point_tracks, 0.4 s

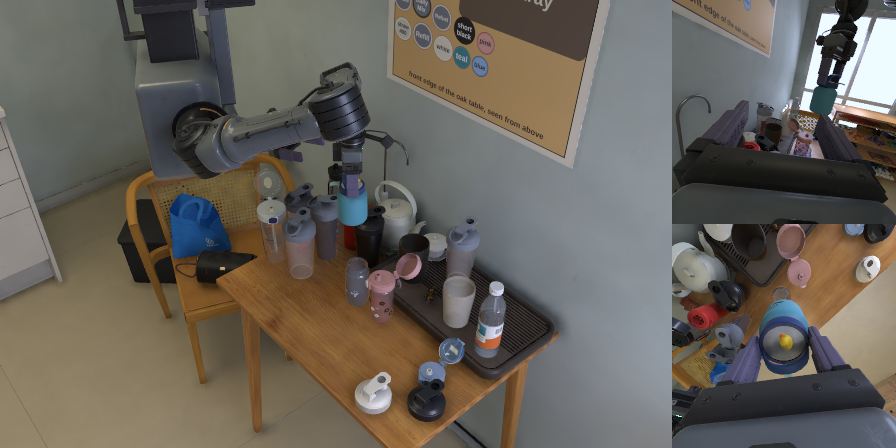R 40 -100 1736, 3 79 62, 1 62 -79, 66. L -76 -216 1979, 80 22 -56, -58 52 -63, 94. Base. Camera 1410, -2 -78 -62
0: (350.5, 142.2, 1.662)
1: (350.5, 173.7, 1.770)
2: (351.7, 193.2, 1.703)
10: (276.7, 141.1, 2.045)
11: (296.2, 156.6, 1.943)
12: (320.1, 138.6, 2.014)
base: (0.000, 0.000, 0.000)

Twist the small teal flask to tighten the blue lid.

0: (352.1, 109.1, 1.672)
1: (342.3, 145.7, 1.768)
2: (363.2, 157.0, 1.724)
10: (305.1, 136.4, 2.022)
11: (311.8, 158.3, 1.914)
12: (345.0, 145.0, 1.964)
